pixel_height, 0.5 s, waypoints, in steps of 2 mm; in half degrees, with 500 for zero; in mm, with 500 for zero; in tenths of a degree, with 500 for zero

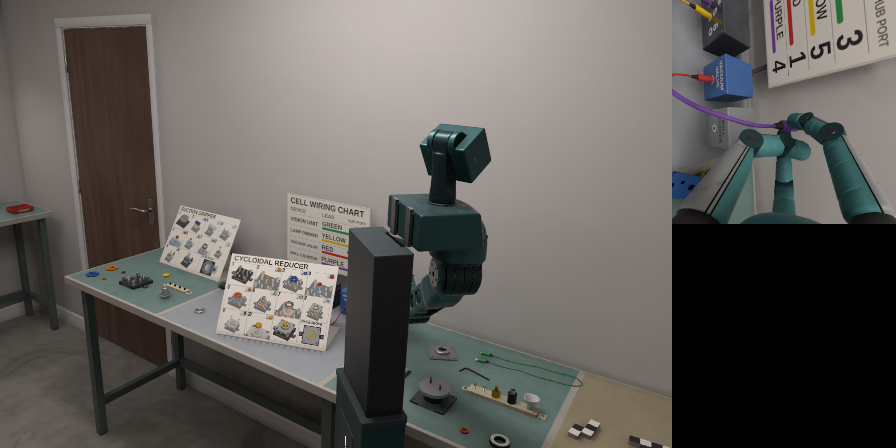R 157 702 1879, 2 45 89, 78 -56 27, 16, tips 0 22 125, 12 7 155, -11 7 155. Base. Camera 1805, 1 28 96, 100 -3 0

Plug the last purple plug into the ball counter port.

R368314470479484514485t500500500i481489489m518489489
